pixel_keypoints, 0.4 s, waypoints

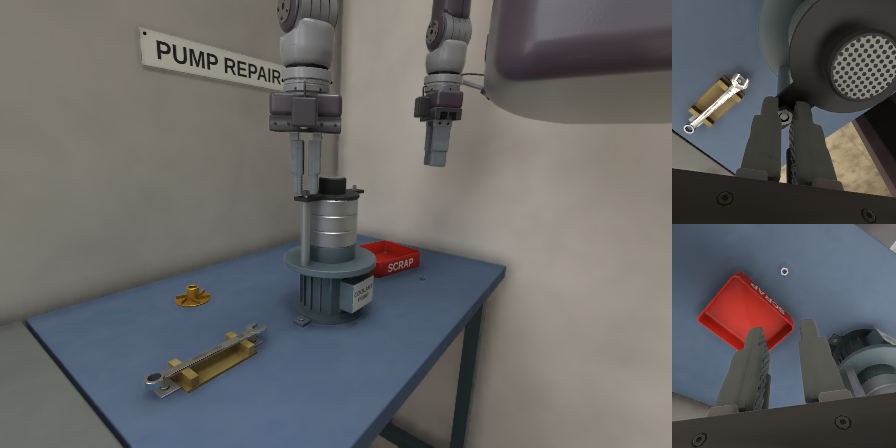R 193 -126 677, -4 97 23, 5 23 -97, 26. L -43 -56 497, -3 97 22, 100 3 2, 12. Base. Camera 276, 3 -97 -23

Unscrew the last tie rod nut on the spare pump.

R604307500 L470309499485442490453439509 B500500500
